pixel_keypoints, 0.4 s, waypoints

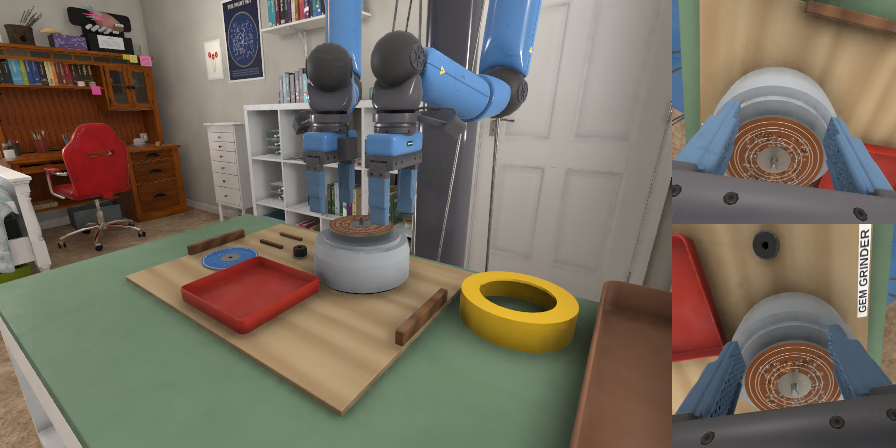R -7 -43 651, 2 95 31, 61 -26 75, 74. L 92 -21 577, 2 95 30, -62 25 -75, 74. Base. Camera 295, -2 -95 -31

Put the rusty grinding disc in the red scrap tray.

R498386507 L555391518537513519566491518 B500500500
